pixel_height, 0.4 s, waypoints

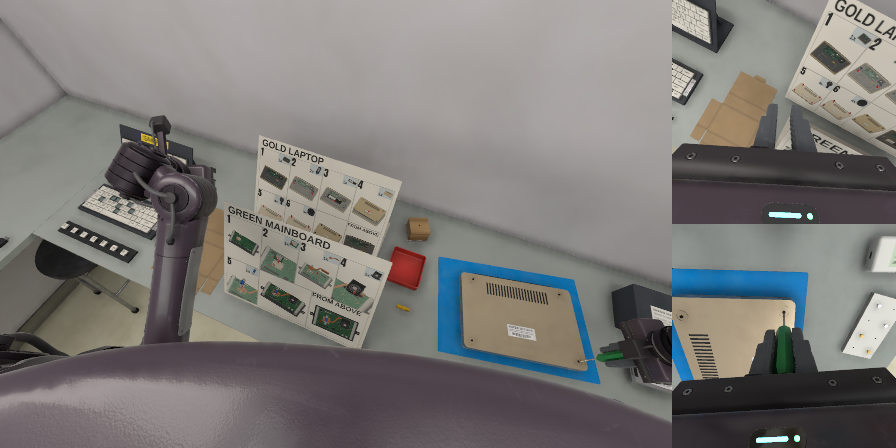R 609 689 77, 0 100 0, -8 0 -100, 18. L -289 483 401, -1 83 56, 100 0 1, 14. Base. Camera 813, 0 85 52, 100 0 0

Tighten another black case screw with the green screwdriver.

R610356124501391500482 L204183330 B500500500
